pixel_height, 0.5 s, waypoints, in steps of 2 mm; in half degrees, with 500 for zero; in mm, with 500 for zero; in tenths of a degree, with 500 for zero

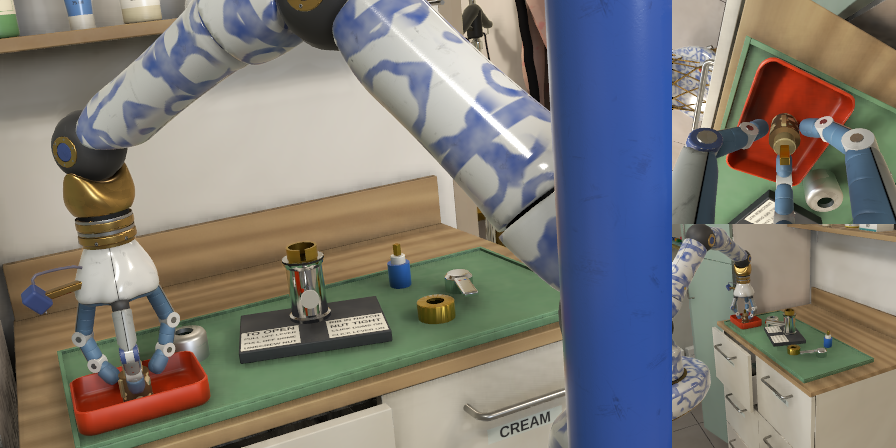R -264 349 812, 0 100 0, -28 0 96, 38, tips 0 -27 146, 24 14 146, -23 13 146. Base. Camera 1278, -3 25 97, 99 12 0

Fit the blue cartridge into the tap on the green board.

R152295502510525514505t500497501i502501500m498501500 B500500500
